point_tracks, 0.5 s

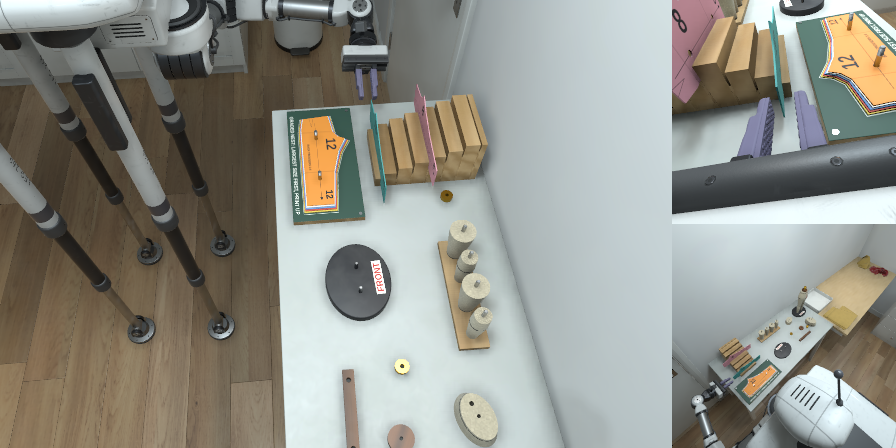R 78 -319 1302, 7 97 -23, -99 4 -12, 22. Base. Camera 1010, 1 -52 -85
0: (362.7, 49.0, 1.330)
1: (375.2, 92.8, 1.305)
2: (358.3, 93.0, 1.300)
base: (0.000, 0.000, 0.000)

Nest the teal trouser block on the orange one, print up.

0: (365.2, 62.4, 1.324)
1: (379.0, 105.3, 1.294)
2: (361.9, 106.5, 1.291)
